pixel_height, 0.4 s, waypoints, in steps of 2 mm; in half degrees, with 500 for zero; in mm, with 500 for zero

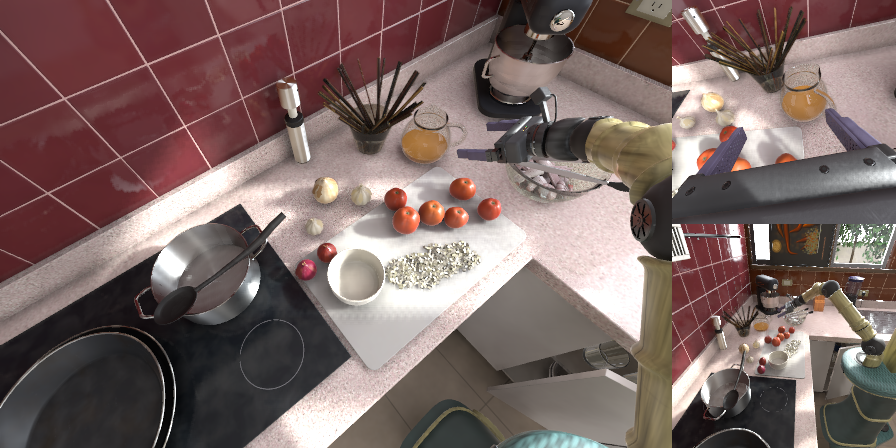R 300 521 535, -58 54 61, 72 0 69, 110. Camera 1602, -5 85 52, 100 6 0

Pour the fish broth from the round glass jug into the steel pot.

R475133532499510499500
